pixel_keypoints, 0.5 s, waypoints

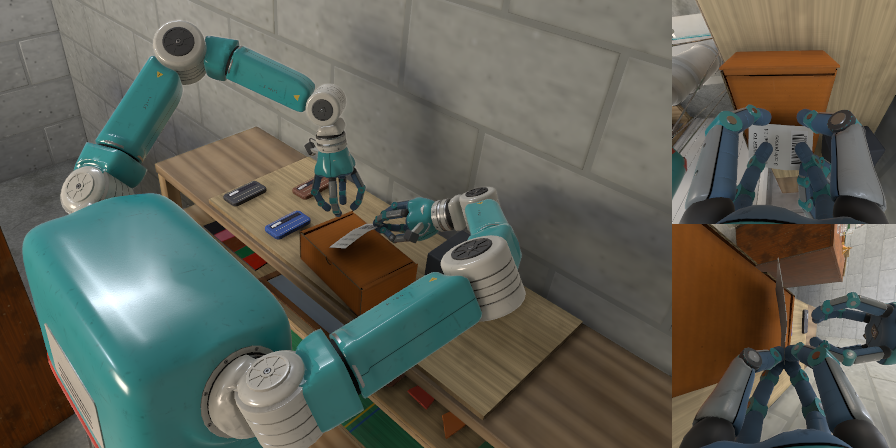R 90 1 1186, -82 13 56, 11 -93 36, 0, tips 0 -6 123, 8 0 122, 0 7 122, -7 0 124. L 9 -39 1216, 13 89 44, 19 -46 87, 40, tips 0 27 123, 27 0 123, 0 -27 123, -26 0 123. Base. Camera 853, 3 -80 -60

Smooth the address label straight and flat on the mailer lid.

R599502510545520509546507509t500507496i489501493m499490495r513500492 L502402492512473495507494490t500500500i500500500m500500500r500500500
